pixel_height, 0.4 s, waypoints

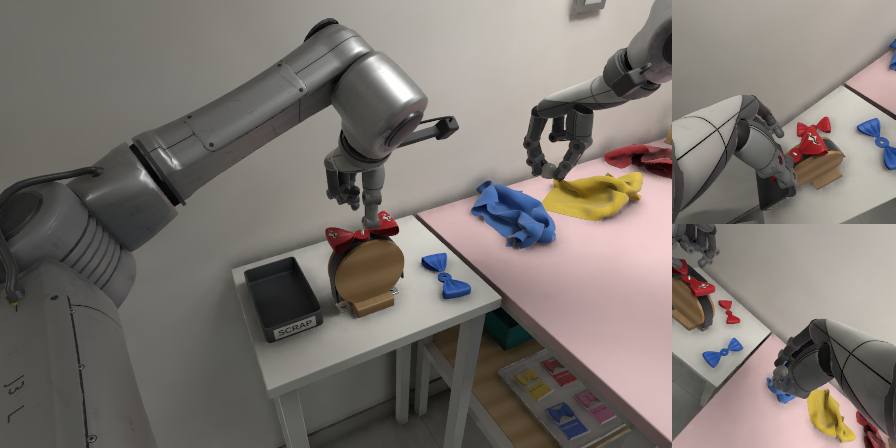R 304 302 562, 0 100 0, -52 0 86, 13, tips 16 36 134, 25 64 136, 7 65 136, -11 46 62. L 13 343 527, 0 100 0, 36 0 -93, 19, tips 16 -26 123, 17 -76 123, 7 -47 80, -11 -43 72. Base. Camera 520, -4 56 83, 100 7 0

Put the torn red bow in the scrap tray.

R549167219500500500487t500507498i499496499m500495498r500500501 L361233144500503499500t500500500i500500500m500500500r500500500 B500500500
